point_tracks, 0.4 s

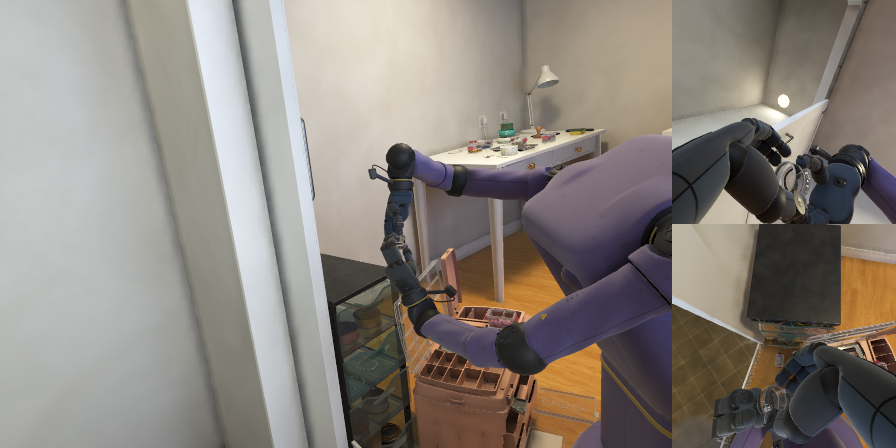R 152 29 1140, 8 80 -59, -10 60 80, 30, tips 16 17 105, 26 63 106, 7 63 106. L 152 49 1121, -8 -80 59, 68 39 62, 44, tips 16 -11 105, 26 -70 107, 7 -70 107. Camera 1142, -13 -96 -25
0: (388.9, 197.6, 1.211)
1: (398.3, 228.9, 1.120)
2: (394.2, 240.5, 1.160)
3: (0.016, 0.017, 0.105)
4: (0.026, 0.063, 0.106)
5: (0.007, 0.063, 0.106)
10: (405.7, 286.7, 1.050)
11: (404.6, 247.9, 1.141)
12: (389.2, 238.5, 1.101)
13: (0.016, -0.011, 0.105)
14: (0.026, -0.070, 0.107)
15: (0.007, -0.070, 0.107)

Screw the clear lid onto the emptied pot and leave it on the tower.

0: (384.6, 199.9, 1.220)
1: (393.1, 234.8, 1.141)
2: (390.2, 242.0, 1.170)
3: (0.017, 0.032, 0.102)
4: (0.026, 0.052, 0.103)
5: (0.007, 0.058, 0.105)
10: (410.5, 302.9, 1.029)
11: (409.1, 262.0, 1.120)
12: (393.5, 253.0, 1.080)
15: (0.007, -0.070, 0.106)
